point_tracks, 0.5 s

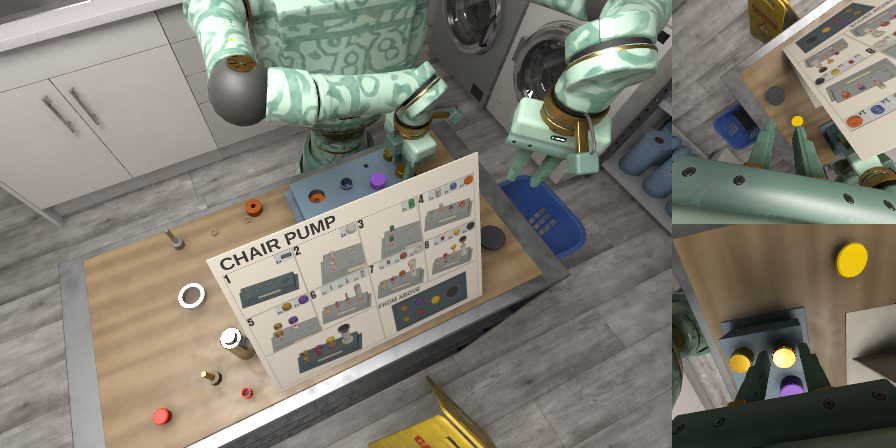R 144 -122 801, 3 48 87, 45 78 -44, 37. L 293 -76 574, 2 49 87, -93 -30 19, 24. Base. Camera 729, -3 -48 -87
0: (409.9, 127.1, 0.696)
1: (394.9, 157.4, 0.813)
2: (408.8, 176.0, 0.788)
10: (564.6, 116.7, 0.469)
11: (510.0, 169.9, 0.578)
12: (539.1, 177.7, 0.570)
base: (0.000, 0.000, 0.000)

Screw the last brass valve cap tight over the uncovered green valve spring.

0: (409.6, 127.3, 0.696)
1: (388.4, 167.4, 0.801)
2: (414.7, 166.3, 0.801)
10: (564.6, 116.6, 0.469)
11: (510.1, 169.8, 0.578)
12: (539.2, 177.6, 0.570)
